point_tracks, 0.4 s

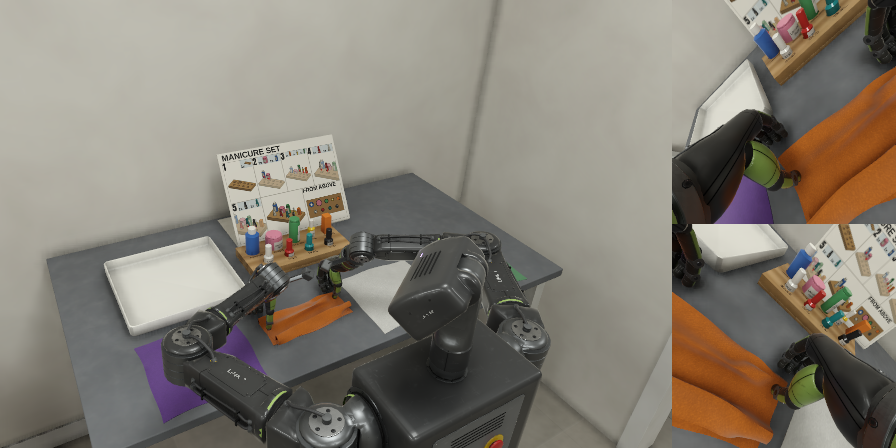R -17 190 1529, -3 87 50, -63 -41 66, 26, tips 15 26 124, 21 67 125, 4 68 125, -13 68 121, -28 70 109. L -192 245 1422, -4 86 50, 47 46 -75, 56, tips 15 -11 125, 21 -82 126, 4 -83 125, -13 -83 122, -28 -85 109. Base. Camera 967, 5 -86 -51
0: (330.2, 254.6, 1.469)
1: (334.1, 293.9, 1.514)
2: (324.0, 285.9, 1.545)
3: (0.015, 0.026, 0.124)
4: (0.021, 0.067, 0.125)
5: (0.004, 0.068, 0.125)
6: (-0.013, 0.068, 0.121)
7: (-0.028, 0.070, 0.109)
10: (261.4, 279.0, 1.362)
11: (268.0, 324.5, 1.394)
12: (257.3, 307.4, 1.451)
13: (0.015, -0.011, 0.125)
14: (0.021, -0.082, 0.126)
15: (0.004, -0.083, 0.125)
16: (-0.013, -0.083, 0.122)
17: (-0.028, -0.085, 0.109)
base: (0.000, 0.000, 0.000)

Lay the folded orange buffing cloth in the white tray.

0: (330.2, 254.9, 1.470)
1: (332.6, 293.0, 1.519)
2: (325.4, 287.2, 1.541)
3: (0.015, 0.033, 0.125)
4: (0.021, 0.060, 0.125)
5: (0.004, 0.060, 0.125)
6: (-0.013, 0.060, 0.121)
7: (-0.028, 0.060, 0.109)
10: (261.6, 279.0, 1.362)
11: (266.0, 321.0, 1.405)
12: (259.4, 310.5, 1.440)
13: (0.015, -0.026, 0.125)
14: (0.021, -0.064, 0.126)
15: (0.004, -0.064, 0.126)
16: (-0.013, -0.065, 0.122)
17: (-0.028, -0.067, 0.109)
